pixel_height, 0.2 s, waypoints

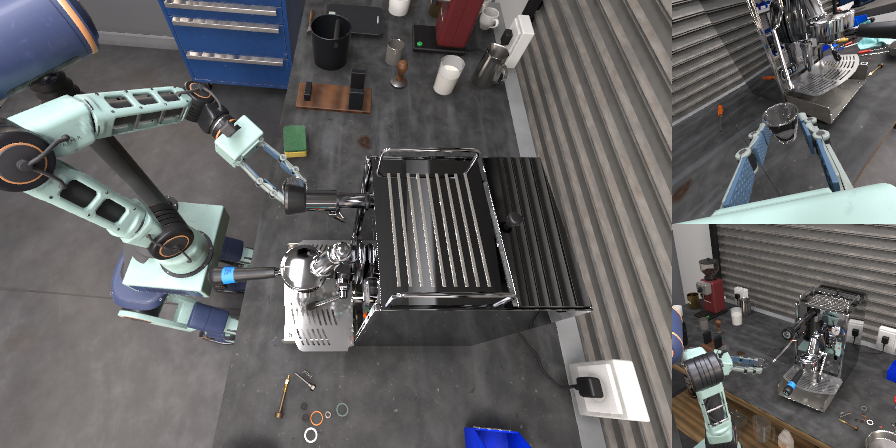R -91 652 421, 75 38 -54, -61 6 -79, 50. Camera 779, 3 89 45, 100 -3 0

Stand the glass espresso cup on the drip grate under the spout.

R270214161511507504490
